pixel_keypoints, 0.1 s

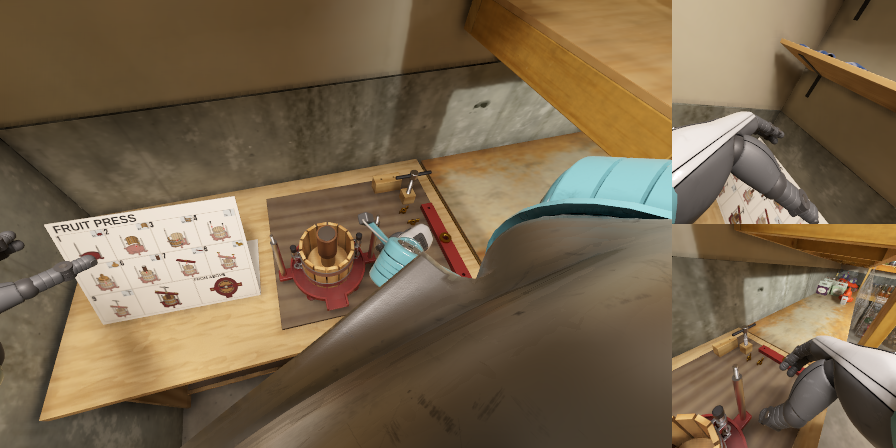R 133 37 646, -25 12 96, 90 -34 28, 62, tips 15 8 124, 21 85 125, 4 85 125. L -357 35 356, 24 -57 79, 97 21 -15, 96, tips 15 12 123, 21 -106 124, 4 -106 125. Base. Head -39 55. Camera 801, 0 -57 -82

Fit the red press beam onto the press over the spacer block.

R604518514563531526596511509t500500500i500500500m500500500 L106670500 B500500500 E500500
